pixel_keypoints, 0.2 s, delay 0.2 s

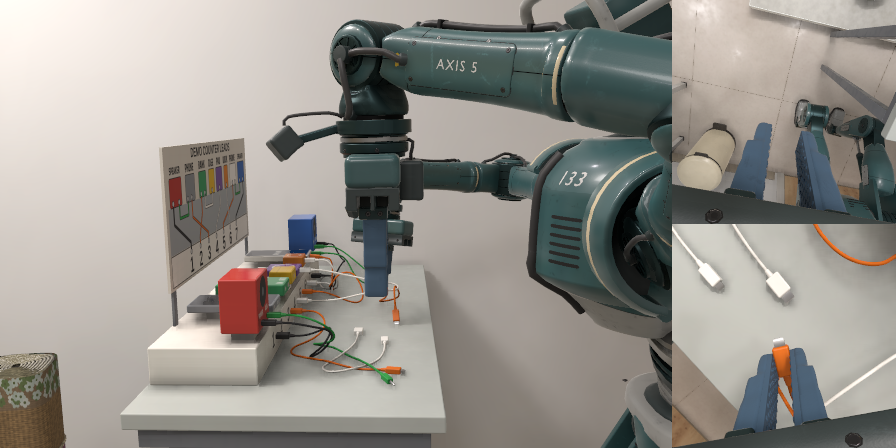R 81 111 1365, -9 100 -3, -85 -6 53, 12. L 39 53 677, 3 99 14, 9 -15 99, 22. Base. Camera 392, -3 -99 -14

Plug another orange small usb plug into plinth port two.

R537475469531571474525568475 L537394500 B500500500
